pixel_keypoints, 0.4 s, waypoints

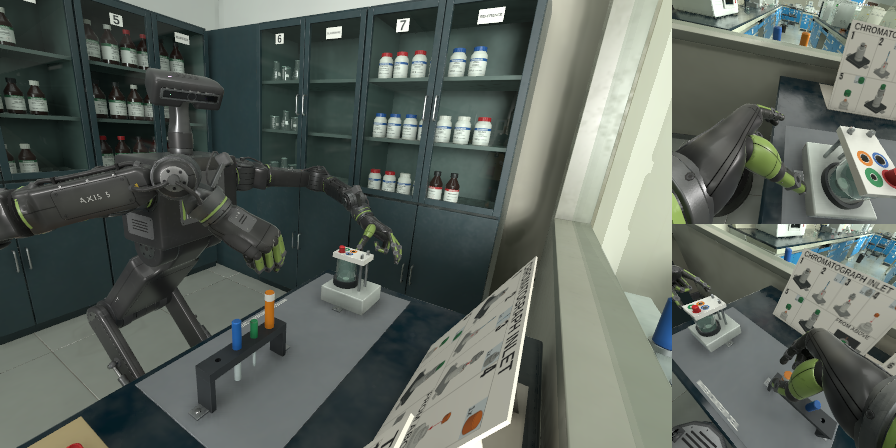R -134 77 616, 3 76 65, 97 13 -19, 14, tips 15 27 124, 15 67 126, 7 44 74, -10 40 66, -22 39 60. L 120 94 957, -21 86 -47, -97 -13 19, 96, tips 15 12 123, 24 -106 124, 6 -106 125, -10 -40 66, -21 -39 60. Base. Camera 1310, 7 -96 -29

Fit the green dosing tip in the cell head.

R411536428406613415428615427t500500500i500500500m500500500r500500499l500500500 L545494500t500500500i500500500m500500500r500500500l500500501 B500500500
